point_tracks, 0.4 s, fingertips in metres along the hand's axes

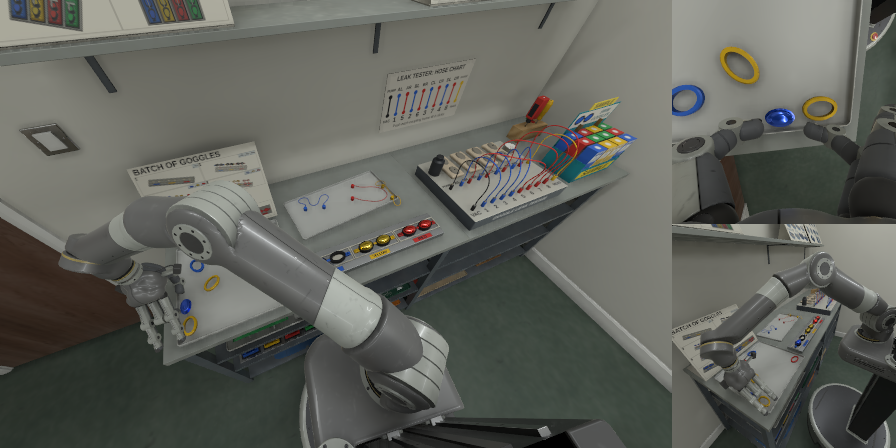R -477 237 733, 19 63 76, 27 71 -65, 49, tips 0 -37 159, 30 123 159, 0 35 161, -30 125 157. Base. Camera 1592, 0 -62 -78
0: (148.0, 283.7, 0.642)
1: (180.3, 290.8, 0.755)
2: (176.9, 311.5, 0.710)
3 thumb: (0.000, -0.037, 0.159)
4 index: (0.030, 0.123, 0.159)
5 middle: (0.000, 0.035, 0.161)
6 ring: (-0.030, 0.125, 0.157)
base: (0.000, 0.000, 0.000)

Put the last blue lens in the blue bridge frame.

0: (148.3, 286.4, 0.648)
1: (179.8, 292.5, 0.762)
2: (177.6, 313.0, 0.718)
4 index: (0.030, 0.126, 0.156)
6 ring: (-0.030, 0.124, 0.157)
base: (0.000, 0.000, 0.001)
